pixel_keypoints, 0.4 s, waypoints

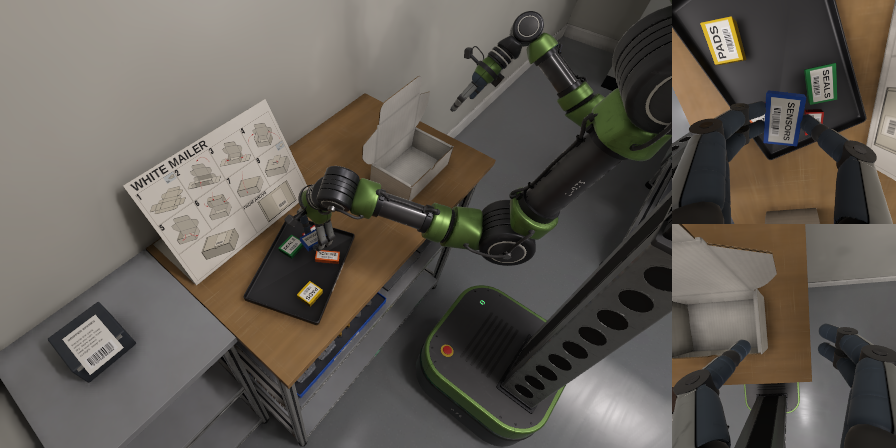R 373 -366 1212, -29 39 87, 64 -60 48, 75, tips 0 -47 146, 12 46 147, -12 46 147. L -56 32 1037, -8 65 75, -61 -63 48, 35, tips 0 25 145, 12 -26 147, -12 -27 146. Base. Camera 929, 1 -61 -79

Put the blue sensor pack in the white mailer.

R650269500616325498634301502t500500500i500501500m500500500 L511435527503475526506493528t500487497i500511497m500509498
